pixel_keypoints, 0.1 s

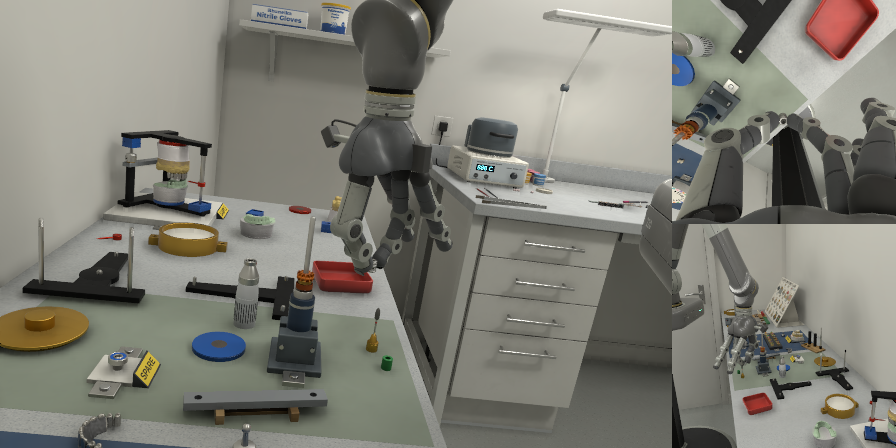R 48 38 702, -8 95 31, 72 -16 67, 9, tips 0 -18 176, 30 106 171, 0 14 178, -30 113 167. Camera 1181, 13 -96 -26

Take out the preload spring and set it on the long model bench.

R550458541535589545546584535t500503498i500500500m500495498r500500500
